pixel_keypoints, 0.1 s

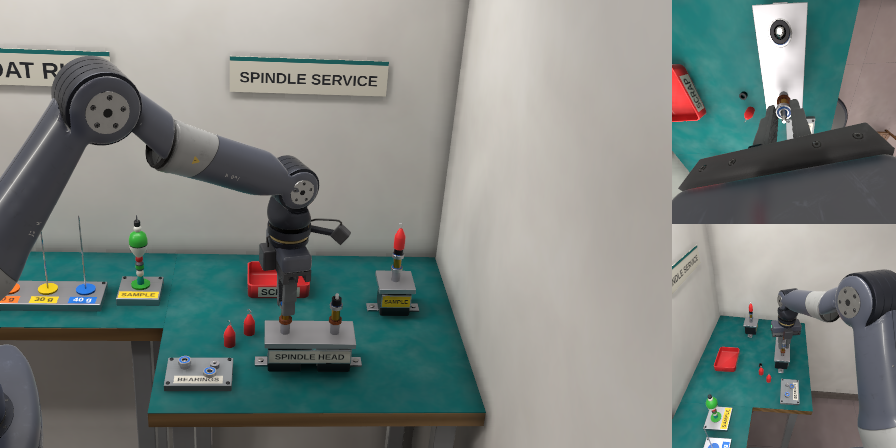R -84 133 1424, -6 88 47, 32 46 -83, 20. Base. Camera 921, 6 -88 -48

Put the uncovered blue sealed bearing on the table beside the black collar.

R453517497447604494453618500 B500500500
